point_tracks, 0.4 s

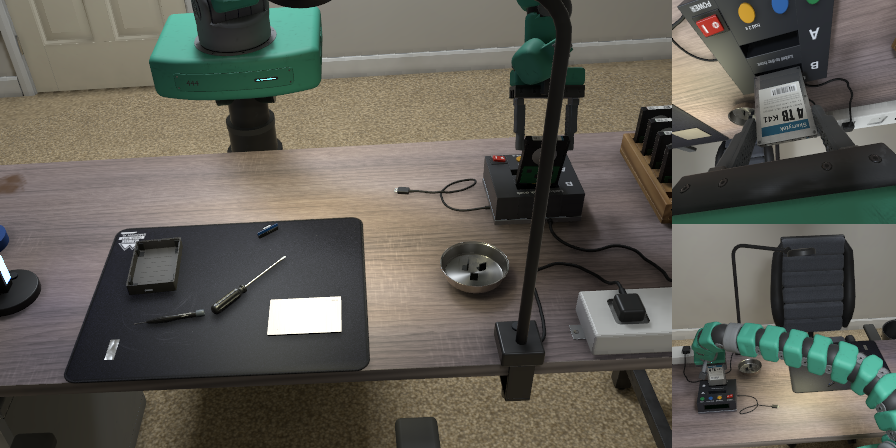R 344 -133 1193, 0 99 13, 100 0 -2, 69. Camera 804, -6 -78 -62
0: (546.1, 68.0, 1.177)
1: (516.3, 142.2, 1.194)
2: (570.6, 142.2, 1.192)

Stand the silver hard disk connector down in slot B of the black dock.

0: (548.8, 70.9, 1.176)
1: (522.0, 145.2, 1.192)
2: (570.2, 145.2, 1.190)
